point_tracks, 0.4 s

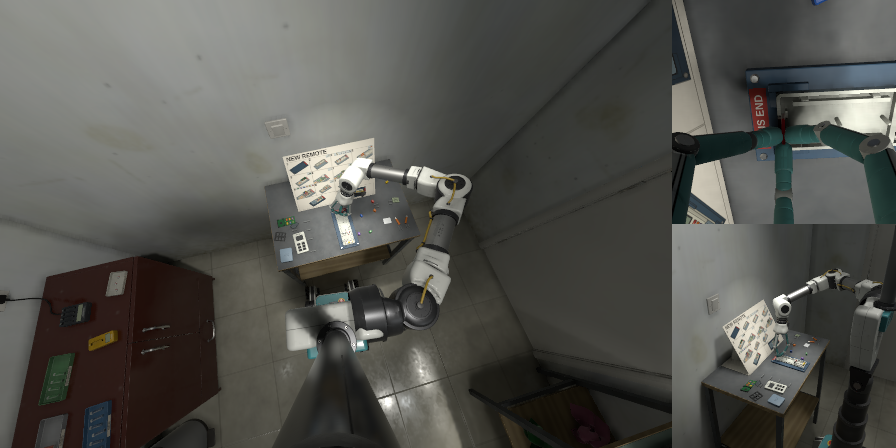R 18 -59 1133, -14 39 91, -31 85 -41, 2, tips 0 -7 199, 6 3 200, -7 4 200. Base. Camera 1074, 0 -36 -93
0: (342.6, 200.0, 1.023)
1: (339.2, 209.6, 1.137)
2: (337.8, 213.2, 1.128)
3: (0.000, -0.007, 0.199)
4: (0.006, 0.003, 0.200)
5: (-0.007, 0.004, 0.200)
base: (0.000, 0.000, 0.000)

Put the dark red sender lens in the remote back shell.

0: (342.9, 200.1, 1.026)
1: (339.3, 209.9, 1.139)
2: (338.1, 213.2, 1.131)
3: (0.000, -0.002, 0.197)
4: (-0.001, -0.002, 0.196)
5: (-0.002, 0.002, 0.198)
